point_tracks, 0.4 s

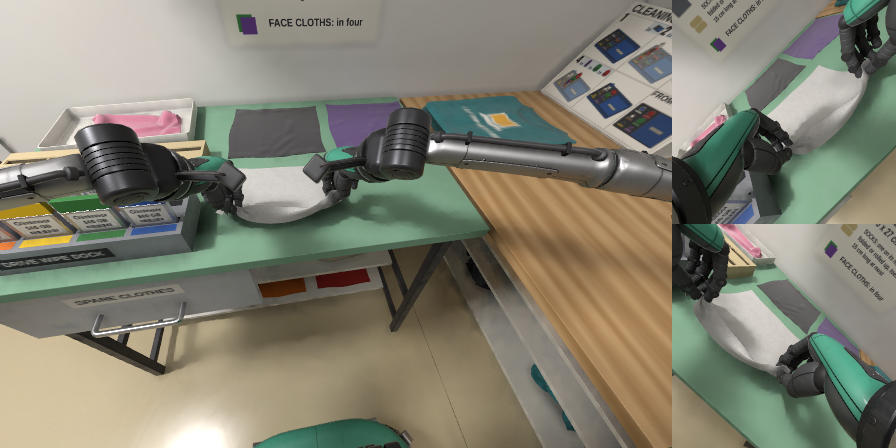R -1 -50 510, -12 59 80, -41 -76 50, 0, tips 16 47 121, 22 59 126, 4 56 124, -12 52 122, -28 54 109. L -188 -30 485, 2 57 82, -9 82 -57, 0, tips 16 -44 122, 22 -57 125, 5 -55 124, -13 -52 122, -27 -53 109. Base. Head -10 38. Camera 1218, 4 -64 -76
0: (343.9, 144.7, 0.415)
1: (336.5, 200.5, 0.505)
2: (332.2, 193.0, 0.515)
3: (0.016, 0.047, 0.121)
4: (0.022, 0.059, 0.126)
5: (0.004, 0.056, 0.124)
6: (-0.012, 0.052, 0.122)
7: (-0.028, 0.054, 0.109)
10: (203.2, 154.5, 0.387)
11: (229.4, 210.8, 0.479)
12: (232.9, 202.2, 0.491)
13: (0.016, -0.044, 0.122)
14: (0.022, -0.057, 0.125)
15: (0.005, -0.055, 0.124)
16: (-0.013, -0.052, 0.122)
17: (-0.027, -0.053, 0.109)
base: (0.000, 0.000, 0.000)
head: (-0.174, 0.665)

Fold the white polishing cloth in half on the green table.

0: (350.0, 120.9, 0.385)
1: (341.0, 184.8, 0.476)
2: (336.4, 177.2, 0.486)
3: (0.018, 0.066, 0.111)
4: (0.020, 0.041, 0.119)
5: (0.005, 0.049, 0.121)
6: (-0.012, 0.053, 0.122)
10: (196.0, 129.3, 0.359)
11: (225.1, 194.7, 0.451)
12: (229.0, 186.0, 0.462)
13: (0.018, -0.067, 0.110)
14: (0.020, -0.042, 0.119)
15: (0.005, -0.048, 0.121)
17: (-0.027, -0.054, 0.109)
head: (-0.176, 0.665)
